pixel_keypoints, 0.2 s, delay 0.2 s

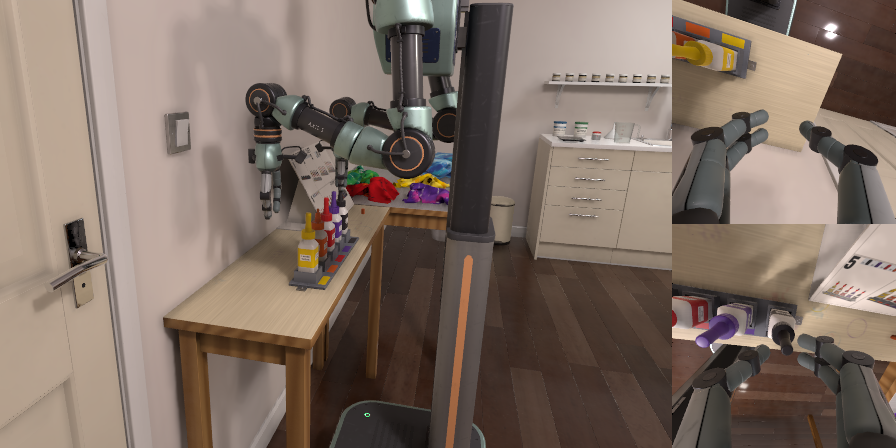R 16 -125 1549, -3 93 38, 3 -38 93, 30, tips 0 -24 146, 12 23 146, -12 23 146. L -148 -34 1084, -2 96 28, -2 28 -96, 34, tips 0 26 145, 12 -25 146, -12 -25 146. Base. Camera 513, 2 -96 -28

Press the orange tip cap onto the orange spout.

R505366520504424523504419517t500500500i500500500m500500500 L432395500431481497435471503t500501500i500500500m500500500 B500500500
